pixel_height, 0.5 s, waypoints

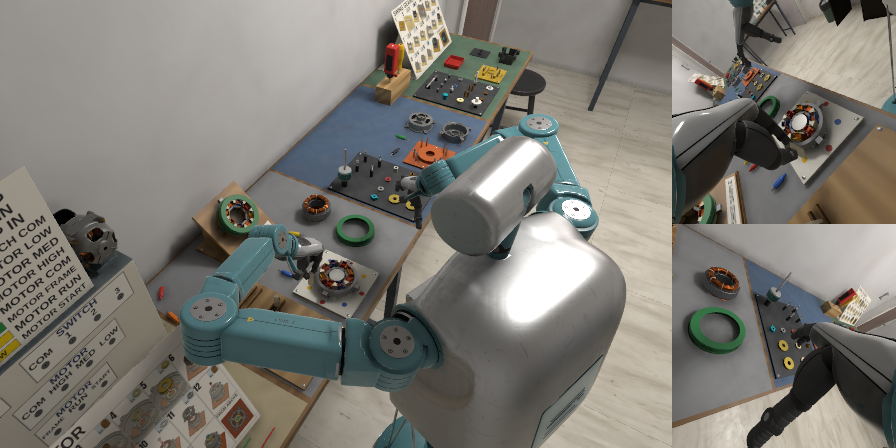R 203 939 979, 0 100 0, -25 0 97, 96, tips 15 -32 111, 21 125 112, 4 125 112. L -66 961 770, -1 100 -1, -65 -1 -76, 0, tips 15 -36 124, 16 -58 125, 6 -44 63. Base. Camera 1062, 0 71 70, 100 0 0

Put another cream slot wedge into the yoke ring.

R407208123500500500500t500500500i500500500m500500500 L349261100500602499501t501489497i502511496m500500500 B500500500
